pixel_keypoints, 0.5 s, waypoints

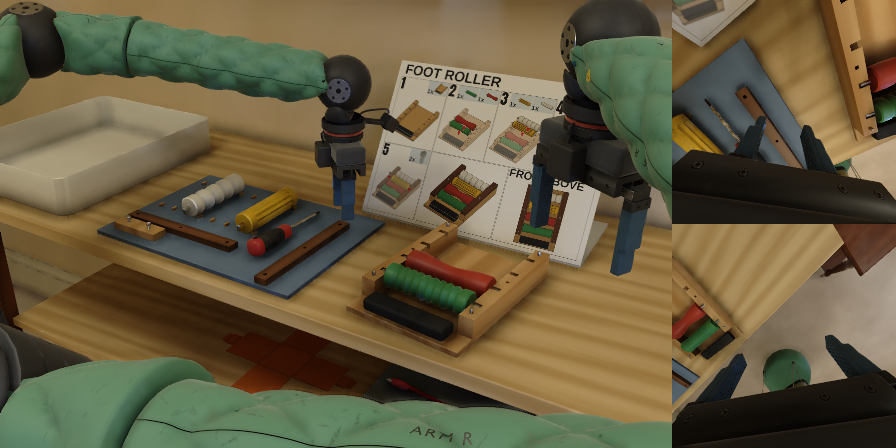R 259 15 790, 0 89 45, 47 39 -79, 110. L 13 -31 1241, 1 90 44, 22 43 -88, 49. Base. Camera 611, 0 -90 -44

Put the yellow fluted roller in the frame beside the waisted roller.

L447350566462454571437438556 B500500500
